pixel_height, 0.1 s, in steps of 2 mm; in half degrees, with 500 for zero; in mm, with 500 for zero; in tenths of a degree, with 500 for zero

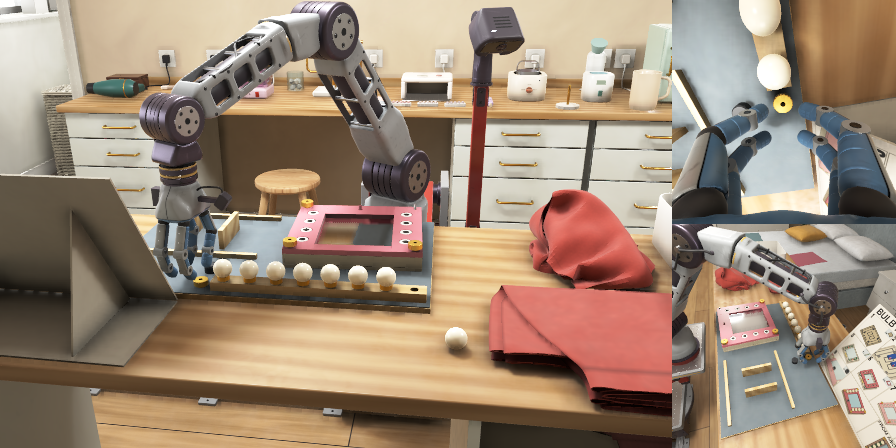R -259 465 990, 0 100 -1, -32 -1 -95, 32, tips 18 -24 146, 18 24 146, -18 24 146, -18 -24 146. Base. Camera 1314, -1 37 93, 100 2 0

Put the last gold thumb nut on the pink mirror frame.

R189267422500500500501t500500500i500500500m500500500 B500500500
